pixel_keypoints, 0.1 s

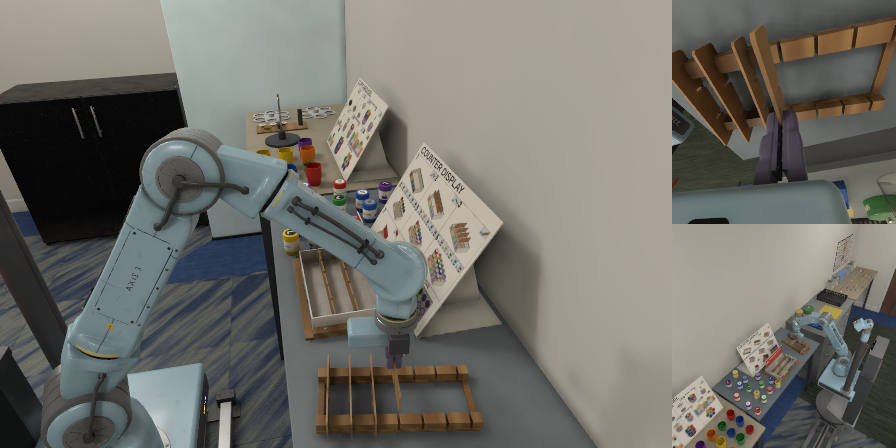R 100 234 753, 4 86 52, 100 -5 1, 2. Base. Camera 694, -4 -85 -52

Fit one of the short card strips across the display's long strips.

R548582511542665509552663512 B500500500
